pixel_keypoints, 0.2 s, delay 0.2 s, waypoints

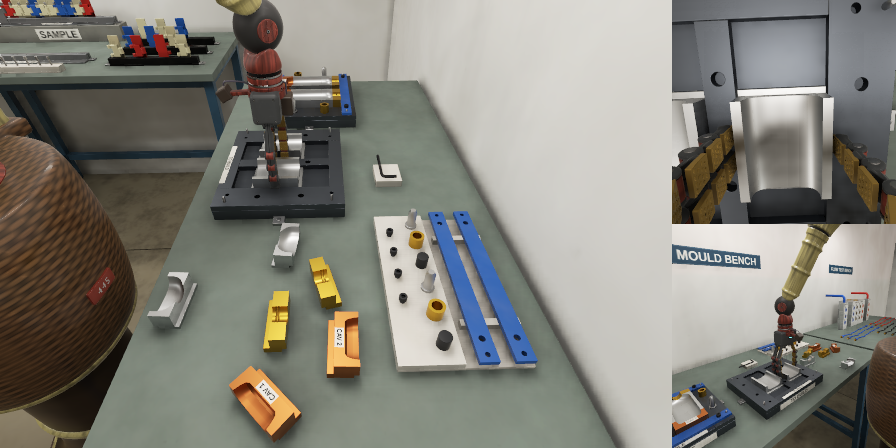R -129 -121 772, 0 75 66, 3 66 -75, 92. Camera 481, -1 -74 -67

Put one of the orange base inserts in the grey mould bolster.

R433316452443379462437423451
